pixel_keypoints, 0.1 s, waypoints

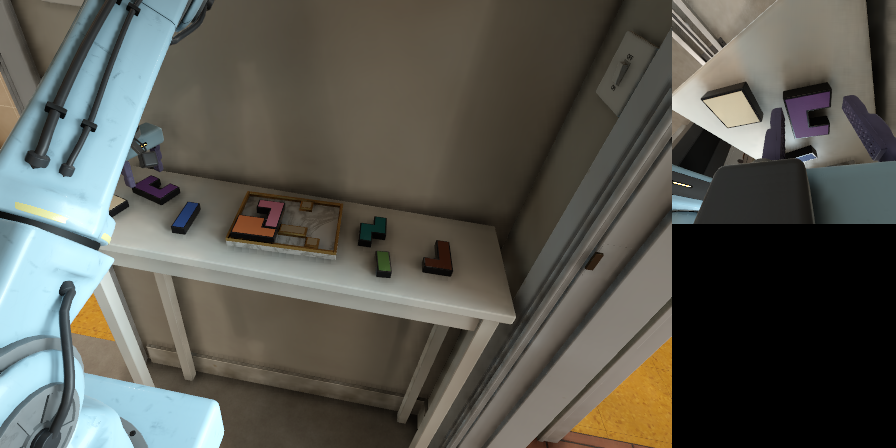R -395 -86 773, -9 77 64, 47 -53 71, 58. Camera 1351, 9 -76 -64

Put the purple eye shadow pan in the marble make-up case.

R282358514281456513315428512
